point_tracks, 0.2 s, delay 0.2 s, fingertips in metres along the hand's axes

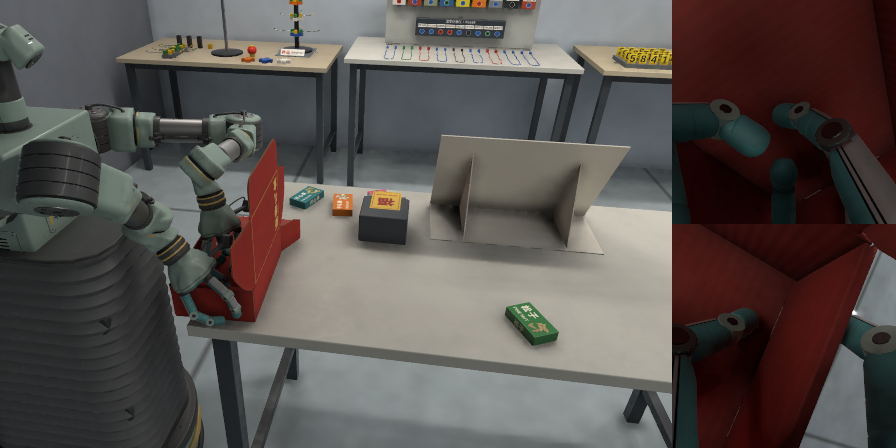R -216 176 1023, 57 76 31, -13 45 -88, 34, tips 0 -30 147, 22 13 147, -16 12 144. L -235 98 1160, 20 92 34, 97 -14 -18, 10, tips 0 -1 146, 16 -10 108, -17 -10 109. Base. Camera 1469, 1 -86 -50
0: (187.7, 266.9, 0.986)
1: (231.3, 303.2, 1.047)
2: (222.6, 319.7, 0.999)
3 thumb: (0.000, -0.030, 0.147)
4 index: (0.022, 0.013, 0.147)
5 middle: (-0.016, 0.012, 0.144)
10: (216.3, 217.6, 1.119)
11: (237.4, 265.5, 1.158)
12: (224.8, 267.3, 1.163)
13 thumb: (0.000, -0.001, 0.146)
14 index: (0.016, -0.010, 0.108)
15 middle: (-0.017, -0.010, 0.109)
base: (0.000, 0.000, 0.000)

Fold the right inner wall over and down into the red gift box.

0: (190.0, 260.1, 0.971)
1: (228.9, 297.9, 1.041)
2: (221.0, 315.1, 0.994)
3 thumb: (0.000, -0.026, 0.147)
4 index: (0.023, 0.013, 0.147)
5 middle: (-0.023, 0.013, 0.147)
10: (217.0, 223.6, 1.127)
11: (239.0, 270.9, 1.166)
12: (223.3, 272.8, 1.172)
13 thumb: (0.000, 0.013, 0.153)
14 index: (0.016, -0.009, 0.109)
15 middle: (-0.016, -0.009, 0.109)
